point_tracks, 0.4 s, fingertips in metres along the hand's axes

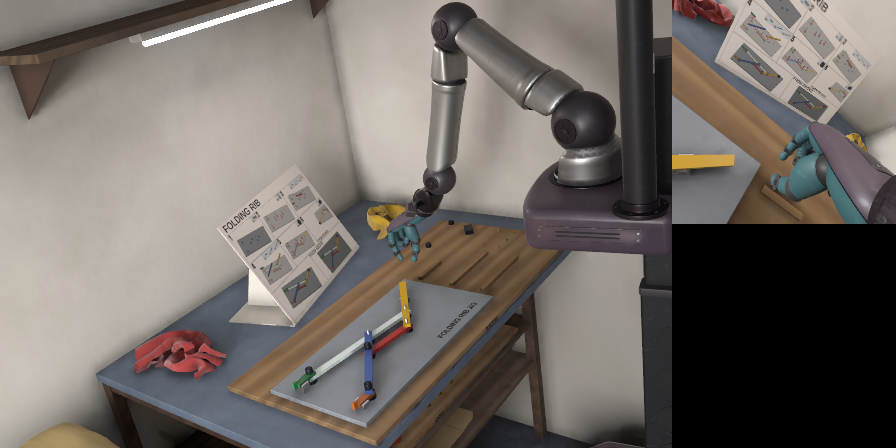R 176 80 1863, 18 91 38, -82 -7 57, 12, tips 15 28 125, 15 66 126, 6 44 74, -10 40 66, -21 39 60. Base. Camera 1661, -18 -91 -38
0: (398.5, 211.2, 1.818)
1: (411.4, 255.8, 1.854)
2: (400.2, 254.6, 1.872)
3 thumb: (0.015, 0.028, 0.125)
4 index: (0.015, 0.066, 0.126)
5 middle: (0.006, 0.044, 0.074)
6 ring: (-0.010, 0.040, 0.066)
7 little: (-0.021, 0.039, 0.060)
base: (0.000, 0.000, 0.000)

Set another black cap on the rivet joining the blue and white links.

0: (410.6, 192.4, 1.917)
1: (421.8, 235.6, 1.952)
2: (412.3, 233.5, 1.974)
4 index: (0.015, 0.065, 0.126)
